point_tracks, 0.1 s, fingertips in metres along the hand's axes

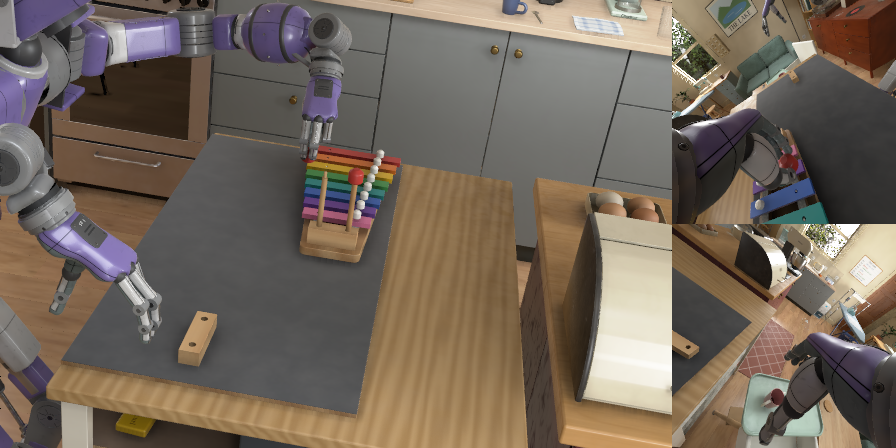R -279 109 1142, -12 87 47, 98 17 -7, 96, tips 15 -12 123, 21 106 124, 4 106 125, -13 107 122. L -51 -143 1810, -12 87 48, 1 -48 88, 20, tips 15 -29 124, 24 -63 125, 6 -64 125, -10 -42 57. Base. Camera 1767, 12 -87 -48
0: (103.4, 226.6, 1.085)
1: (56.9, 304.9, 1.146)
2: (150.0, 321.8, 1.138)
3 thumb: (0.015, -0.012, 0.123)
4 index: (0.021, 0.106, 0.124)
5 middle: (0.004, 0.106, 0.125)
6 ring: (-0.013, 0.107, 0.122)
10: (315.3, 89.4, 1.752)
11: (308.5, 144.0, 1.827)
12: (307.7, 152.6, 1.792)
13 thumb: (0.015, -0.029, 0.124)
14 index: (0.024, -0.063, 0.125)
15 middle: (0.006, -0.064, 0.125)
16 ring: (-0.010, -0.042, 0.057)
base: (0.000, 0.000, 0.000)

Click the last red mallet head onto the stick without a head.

0: (103.2, 226.6, 1.085)
1: (56.8, 304.8, 1.146)
2: (149.9, 321.7, 1.138)
10: (321.3, 84.8, 1.702)
11: (313.9, 142.7, 1.771)
12: (314.3, 148.4, 1.748)
13 thumb: (0.016, -0.040, 0.121)
14 index: (0.023, -0.057, 0.124)
15 middle: (0.006, -0.059, 0.123)
